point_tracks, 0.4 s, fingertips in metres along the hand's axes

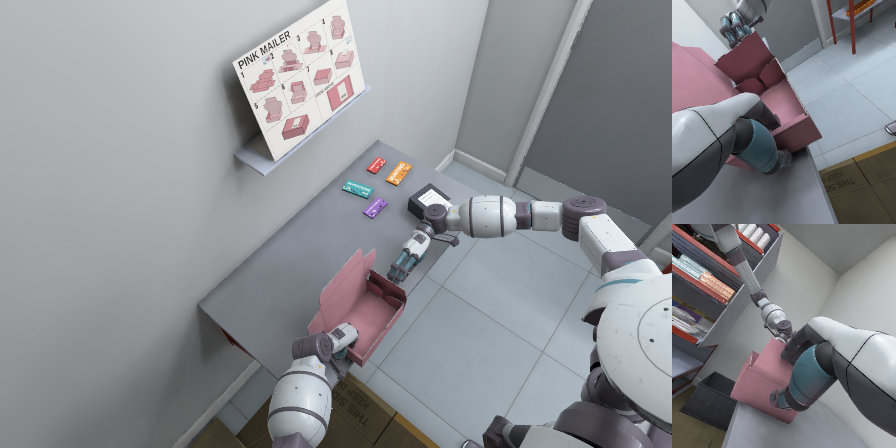R 211 178 1414, -47 86 19, -44 -5 -90, 61, tips 21 18 153, 30 100 155, 6 98 155. L 29 406 1363, 4 61 79, -59 66 -47, 4, tips 20 -45 152, 30 -68 152, 6 -69 152. Base. Camera 2212, -5 -59 -81
0: (416.9, 245.9, 1.391)
1: (402.2, 275.8, 1.450)
2: (394.6, 277.5, 1.377)
3 thumb: (0.021, 0.018, 0.153)
4 index: (0.030, 0.100, 0.155)
5 middle: (0.006, 0.098, 0.155)
10: (343.1, 334.9, 1.268)
11: (341.9, 352.7, 1.358)
12: (346.1, 346.8, 1.369)
13 thumb: (0.020, -0.045, 0.152)
14 index: (0.030, -0.068, 0.152)
15 middle: (0.006, -0.069, 0.152)
base: (0.000, 0.000, 0.000)

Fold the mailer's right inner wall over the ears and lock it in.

0: (406.6, 253.5, 1.408)
1: (389.1, 284.2, 1.450)
2: (382.7, 282.2, 1.375)
3 thumb: (0.021, 0.016, 0.153)
4 index: (0.030, 0.100, 0.154)
5 middle: (0.006, 0.099, 0.155)
10: (343.4, 336.1, 1.275)
11: (342.6, 353.4, 1.366)
12: (346.2, 348.4, 1.375)
13 thumb: (0.024, -0.071, 0.142)
14 index: (0.029, -0.055, 0.147)
15 middle: (0.006, -0.064, 0.150)
